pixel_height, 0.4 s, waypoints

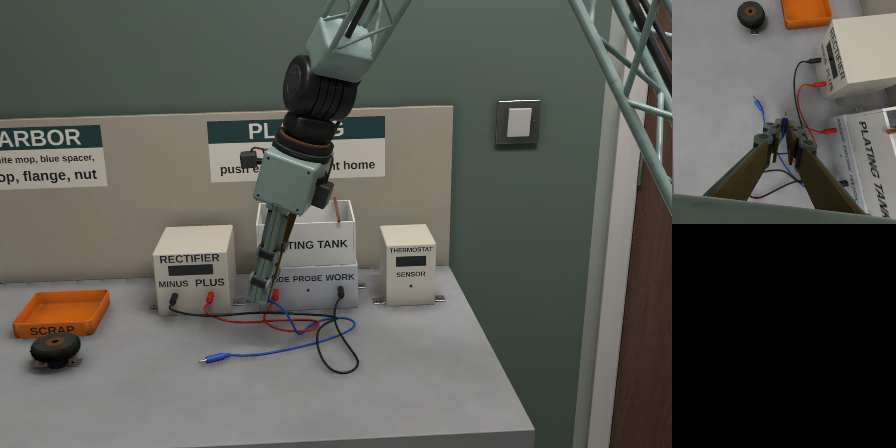R -131 483 1125, -31 95 7, 23 1 97, 10. Base. Camera 584, -1 32 95, 100 2 0

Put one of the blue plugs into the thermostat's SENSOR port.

R316277107501551499490
